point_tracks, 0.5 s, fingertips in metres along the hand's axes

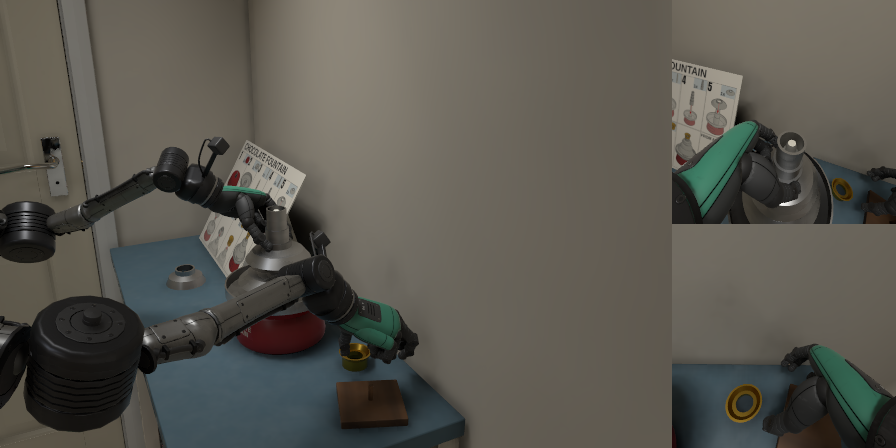R 62 205 939, 0 73 68, 100 -1 2, 78, tips 15 0 125, 24 93 125, 6 93 125, -10 40 66, -21 39 59. L -107 27 1044, 58 81 -6, -49 29 -82, 31, tips 15 -15 124, 15 -77 126, 7 -45 63, -10 -43 56, -22 -42 51. Base. Camera 567, 0 -94 -33
0: (376.8, 301.2, 0.857)
1: (343.0, 348.6, 0.937)
2: (402.7, 347.5, 0.940)
3 thumb: (0.015, 0.000, 0.125)
4 index: (0.024, 0.093, 0.125)
5 middle: (0.006, 0.093, 0.125)
6 ring: (-0.010, 0.040, 0.066)
7 little: (-0.021, 0.039, 0.059)
10: (238.6, 184.5, 1.051)
11: (268.2, 242.3, 1.023)
12: (284.3, 233.4, 1.065)
13 thumb: (0.015, -0.015, 0.124)
14 index: (0.015, -0.077, 0.126)
15 middle: (0.007, -0.045, 0.063)
16 ring: (-0.010, -0.043, 0.056)
17 little: (-0.022, -0.042, 0.051)
base: (0.000, 0.000, 0.000)

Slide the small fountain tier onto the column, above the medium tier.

0: (376.9, 301.1, 0.857)
1: (343.1, 348.6, 0.937)
2: (402.8, 347.4, 0.940)
3 thumb: (0.015, 0.000, 0.124)
7 little: (-0.021, 0.039, 0.060)
10: (238.2, 184.5, 1.051)
11: (265.3, 243.5, 1.017)
12: (286.1, 232.1, 1.071)
13 thumb: (0.015, -0.006, 0.124)
14 index: (0.015, -0.088, 0.126)
15 middle: (0.007, -0.044, 0.069)
16 ring: (-0.010, -0.041, 0.062)
17 little: (-0.022, -0.040, 0.055)
